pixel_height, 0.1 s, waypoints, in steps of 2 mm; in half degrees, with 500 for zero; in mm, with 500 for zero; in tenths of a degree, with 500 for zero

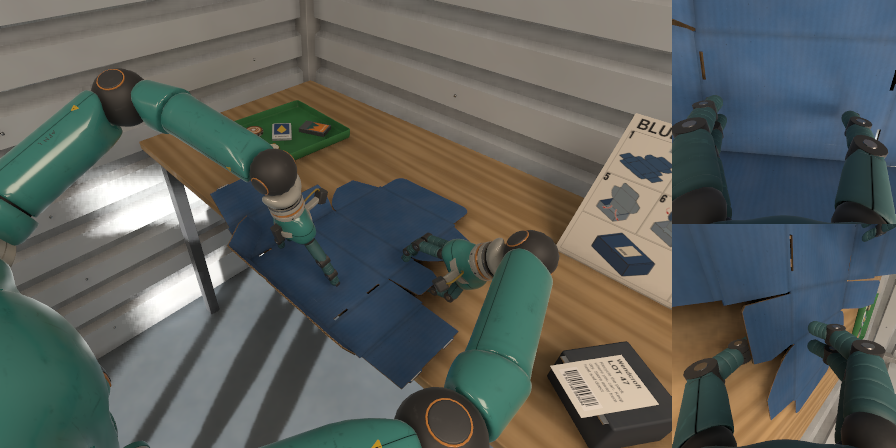R 163 581 539, -48 70 53, -48 -72 51, 53, tips 0 -36 145, 12 34 146, -12 35 146. L -53 583 573, 17 97 17, 69 1 -73, 126, tips 0 75 145, 12 -74 147, -12 -74 147. Base. Camera 1424, 0 65 76, 100 0 0

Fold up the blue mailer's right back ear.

R420269422499500499499i500500501m500500501 L319254417500499500499t500500500i500500500m500501499 B500500500
